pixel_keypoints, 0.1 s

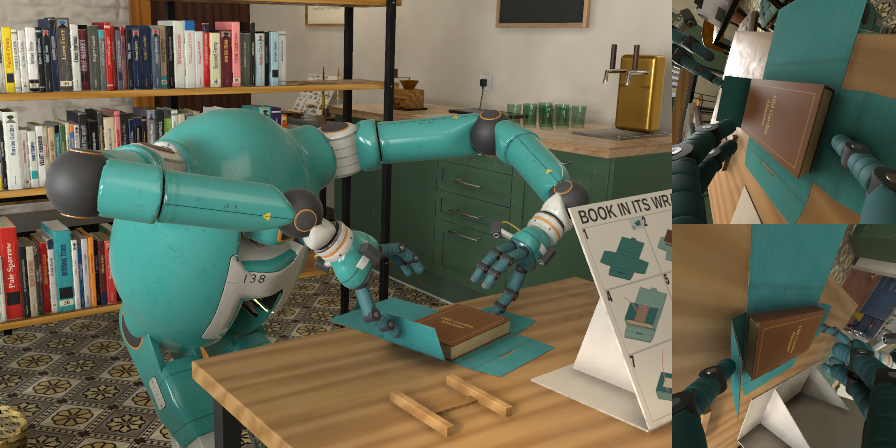R 105 116 1260, 68 56 47, 30 -80 52, 97, tips 0 -58 145, 12 56 147, -12 56 147. L 260 122 1355, -66 70 -28, 29 58 76, 96, tips 0 58 146, 12 -56 147, -12 -56 147. Base. Camera 1308, 1 -97 -23

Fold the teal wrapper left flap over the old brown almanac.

R527526515565635513585550512t500501500i500499500m500500500 L693536502656637504645580499t500508499i500500500m500500500 B500500500
